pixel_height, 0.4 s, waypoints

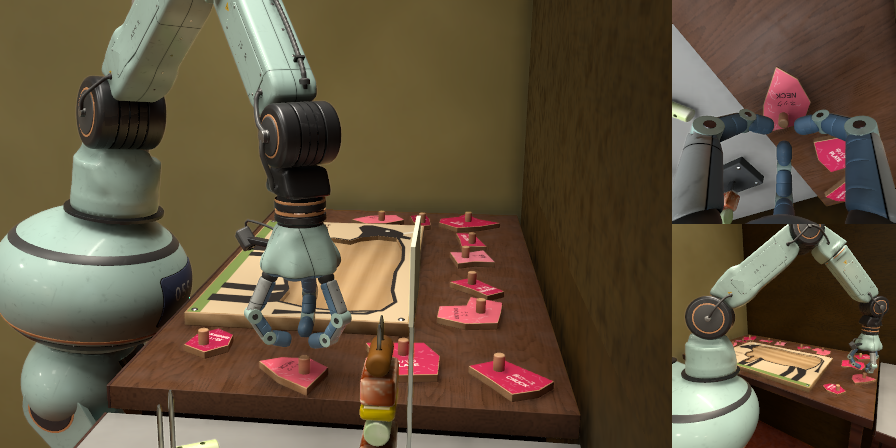R -41 377 930, 0 100 0, 93 0 37, 26, tips 0 -21 133, 18 11 132, -18 11 132. Base. Camera 424, 0 24 97, 100 0 0

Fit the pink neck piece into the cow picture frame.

R304367016500500500501i500500500m500500500
